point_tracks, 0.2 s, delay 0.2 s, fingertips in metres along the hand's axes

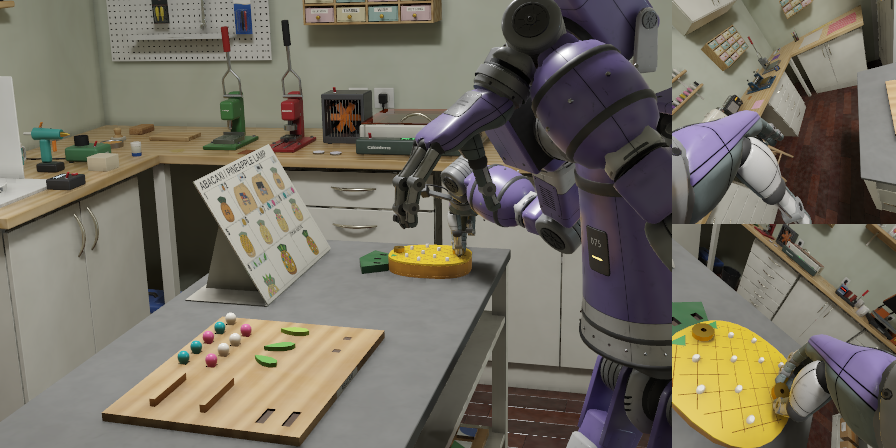R 279 56 2280, 4 96 26, 18 -27 95, 16, tips 13 31 124, 23 63 125, 6 62 124, -10 43 56. L 129 -19 1159, 4 97 26, 93 -13 35, 96, tips 15 12 123, 21 -106 124, 4 -106 125, -13 -107 122. Base. Camera 1569, -4 -96 -26
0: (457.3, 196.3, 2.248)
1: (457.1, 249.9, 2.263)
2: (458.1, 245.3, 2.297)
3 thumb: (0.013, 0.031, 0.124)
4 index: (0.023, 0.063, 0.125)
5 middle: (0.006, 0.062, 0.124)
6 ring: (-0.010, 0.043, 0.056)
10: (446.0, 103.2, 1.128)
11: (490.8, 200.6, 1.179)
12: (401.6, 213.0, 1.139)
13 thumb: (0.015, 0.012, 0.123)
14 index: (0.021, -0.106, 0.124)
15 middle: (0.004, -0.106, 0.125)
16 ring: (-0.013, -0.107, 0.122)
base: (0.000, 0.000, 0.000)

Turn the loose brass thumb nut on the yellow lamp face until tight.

0: (456.1, 198.0, 2.251)
1: (453.5, 250.3, 2.275)
2: (459.8, 248.3, 2.288)
3 thumb: (0.021, 0.057, 0.114)
4 index: (0.021, 0.049, 0.120)
5 middle: (0.006, 0.054, 0.121)
10: (445.4, 103.0, 1.129)
11: (490.2, 200.2, 1.180)
12: (401.1, 212.6, 1.139)
